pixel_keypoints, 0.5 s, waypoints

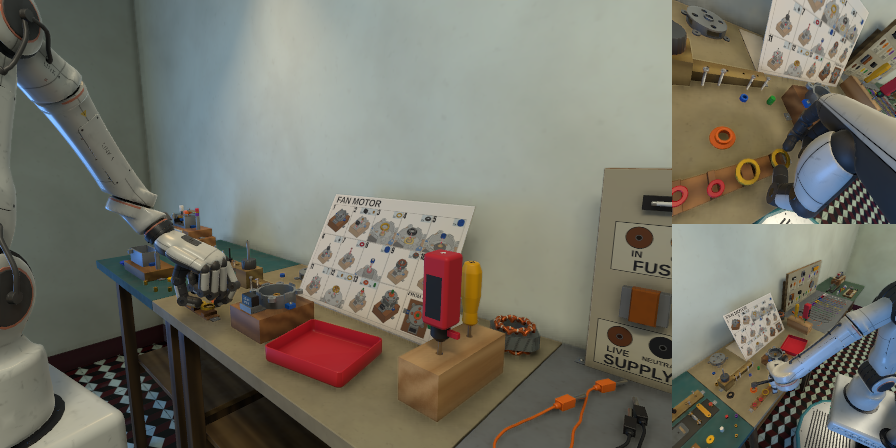R -294 194 918, 5 98 17, 100 -5 -4, 14, tips 24 41 155, 25 89 157, 9 62 94, -14 58 85, -31 58 76. Base. Camera 366, -1 -99 -17

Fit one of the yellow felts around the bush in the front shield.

R389507471390585471398585472t501504499i501496498m500500500r500501499l500500500 B500501500
